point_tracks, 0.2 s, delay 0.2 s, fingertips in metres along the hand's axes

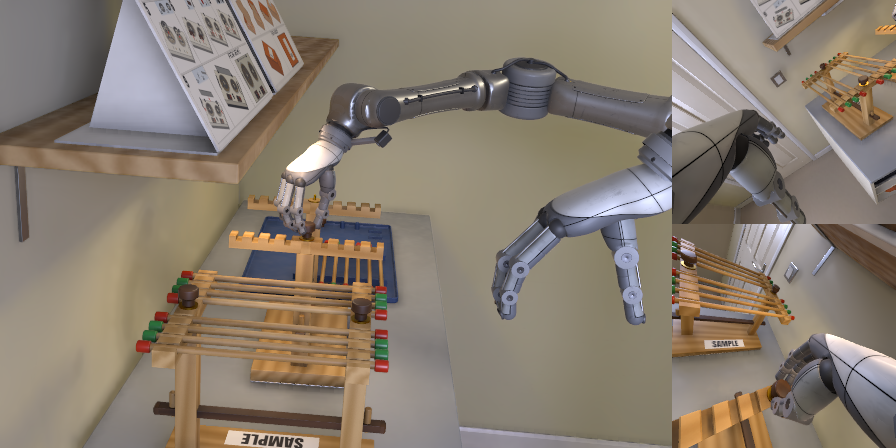R -50 -1 1421, -6 95 32, -77 16 -61, 25, tips 15 30 134, 25 70 135, 7 71 135, -11 69 132. L 225 76 761, -6 95 31, 100 8 -4, 104, tips 9 10 133, 25 -112 135, 6 -113 135, -11 -113 131. Base. Camera 755, 6 -95 -31
0: (310.8, 157.9, 1.383)
1: (317.2, 220.7, 1.435)
2: (297.5, 224.6, 1.408)
3 thumb: (0.015, 0.030, 0.134)
4 index: (0.025, 0.070, 0.135)
5 middle: (0.007, 0.071, 0.135)
6 ring: (-0.011, 0.069, 0.132)
10: (589.0, 182.1, 0.723)
11: (633.7, 307.5, 0.758)
12: (504.3, 296.7, 0.764)
13 thumb: (0.009, 0.010, 0.133)
14 index: (0.025, -0.112, 0.135)
15 middle: (0.006, -0.113, 0.135)
16 ring: (-0.011, -0.113, 0.131)
base: (0.000, 0.000, 0.000)

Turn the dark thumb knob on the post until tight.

0: (310.7, 158.2, 1.383)
1: (314.5, 223.4, 1.421)
2: (300.4, 222.6, 1.421)
3 thumb: (0.019, 0.063, 0.121)
4 index: (0.022, 0.051, 0.129)
5 middle: (0.006, 0.061, 0.132)
6 ring: (-0.011, 0.065, 0.132)
10: (589.0, 182.3, 0.723)
11: (633.6, 307.7, 0.758)
12: (504.2, 296.8, 0.764)
